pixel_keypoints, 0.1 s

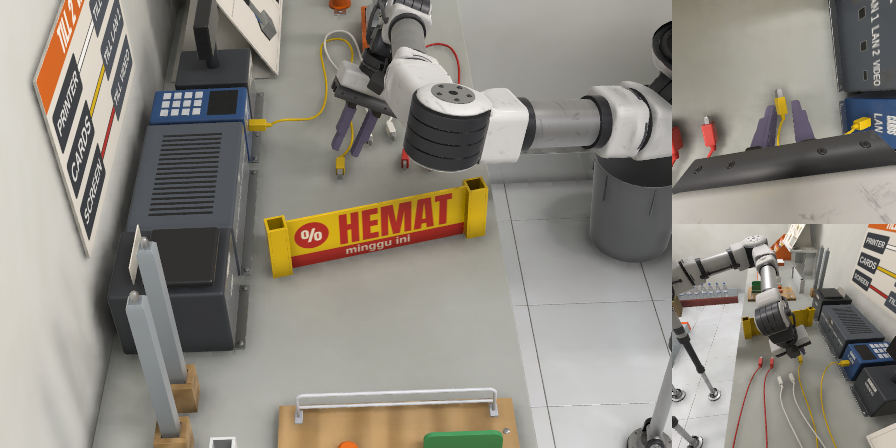R 17 -124 1592, -38 84 38, -91 -29 -29, 22. Base. Camera 1049, -5 -73 -69

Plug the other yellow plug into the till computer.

R542285503522392503501380505 B500500500
